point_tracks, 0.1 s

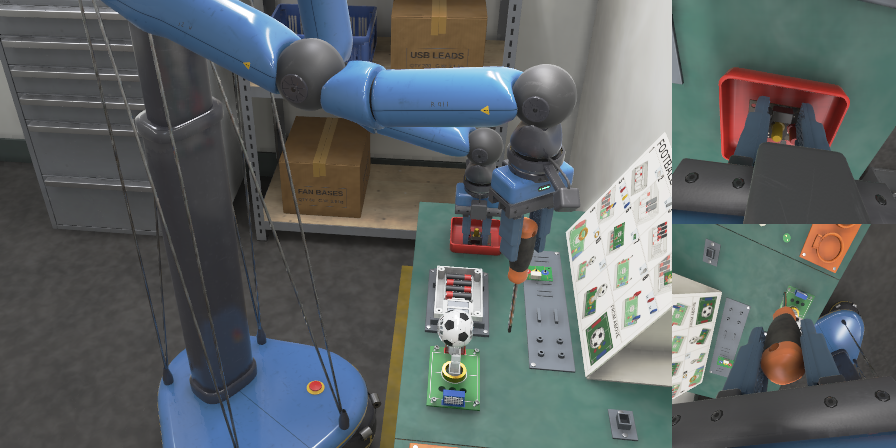R 254 28 1052, 3 80 59, -91 27 -32, 33. L 298 28 1657, 3 80 59, -99 -7 14, 29. Base. Camera 1045, -3 -80 -60
0: (532.4, 168.8, 0.981)
1: (537.9, 238.0, 1.061)
2: (505.2, 248.8, 1.044)
10: (478.8, 189.4, 1.586)
11: (462.8, 235.1, 1.661)
12: (486.0, 236.7, 1.654)
base: (0.000, 0.000, 0.000)

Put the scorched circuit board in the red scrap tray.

0: (532.5, 168.7, 0.981)
1: (527.9, 241.3, 1.055)
2: (515.6, 245.4, 1.049)
10: (478.8, 189.4, 1.586)
11: (461.6, 235.0, 1.661)
12: (487.2, 236.8, 1.653)
